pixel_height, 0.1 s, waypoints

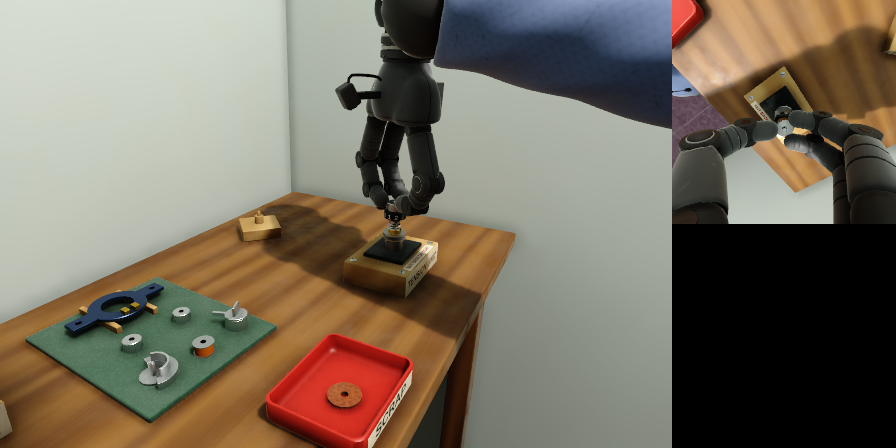R 79 197 559, -1 100 1, -37 -1 93, 9, tips 0 -18 158, 15 14 161, -15 11 160. Base. Camera 289, 0 37 93, 100 -1 0

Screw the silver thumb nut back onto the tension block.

R394207092499558501491t500516491i500484490m500487492 B500500500
